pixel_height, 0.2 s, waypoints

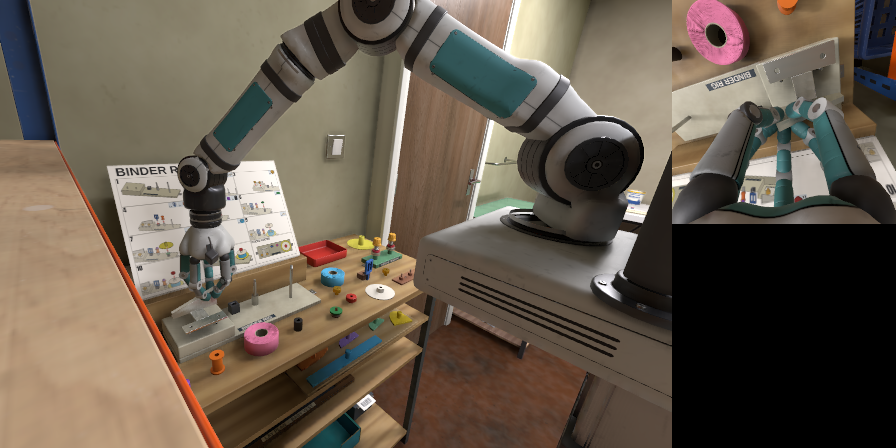R -246 362 585, 1 100 -2, -88 2 47, 13, tips 0 -13 146, 17 -7 146, 9 15 146, -7 10 146, -13 -4 145. Base. Camera 458, 2 31 95, 100 -7 0

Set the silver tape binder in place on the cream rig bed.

R208287095498500501487t499506497i497507498m503494499r502490495l504502498
